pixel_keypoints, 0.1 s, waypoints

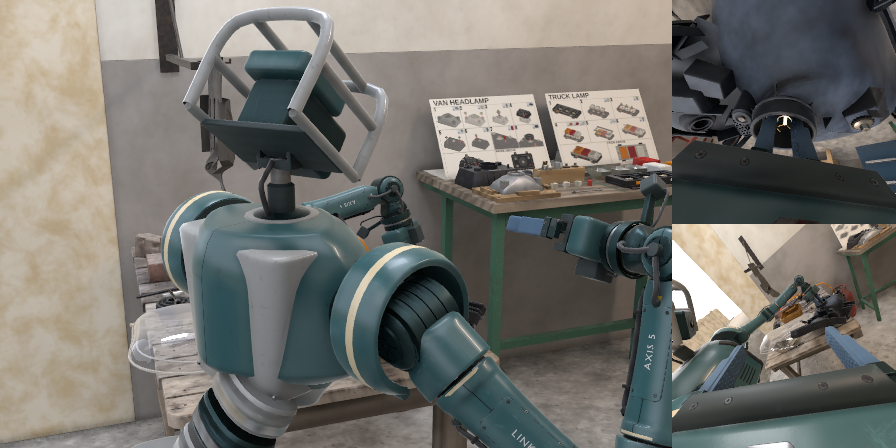R 291 16 1010, -43 -10 90, 86 26 44, 110. L 181 120 1676, 33 94 9, 46 -24 85, 21. Base. Camera 694, -2 -97 -26

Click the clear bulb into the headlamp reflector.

R778533501 L563502500580574495577579505 B500500500
